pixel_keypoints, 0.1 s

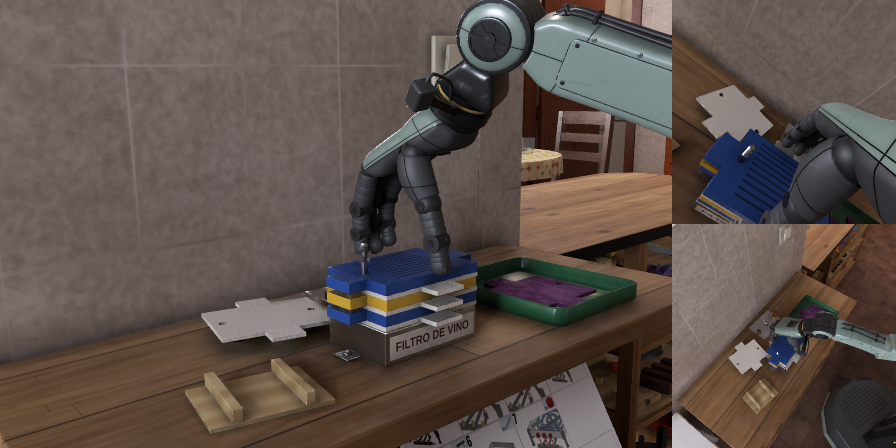R 73 28 769, 3 98 19, -61 -14 78, 103, tips 19 -6 149, 27 116 150, 5 116 150, -16 115 145. Camera 286, -3 -98 -19

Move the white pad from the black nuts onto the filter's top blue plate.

R555340494599513486520488501t500487495i500511498m500513498r500514498
